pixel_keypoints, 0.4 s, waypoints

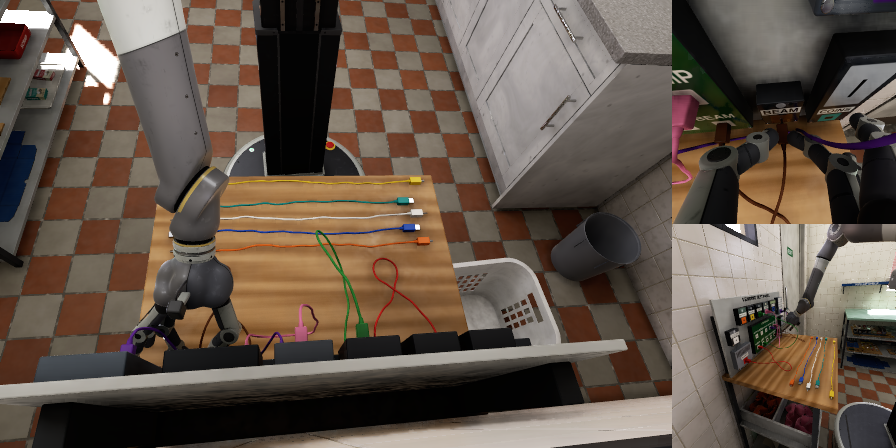R -229 212 633, -10 94 32, -100 -9 -4, 10, tips 0 -19 176, 30 94 176, 0 14 177, -30 94 176. Camera 1565, 11 -47 -88

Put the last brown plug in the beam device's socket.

R360600495368697495355695496t500520491i500500500m500472486r500500500
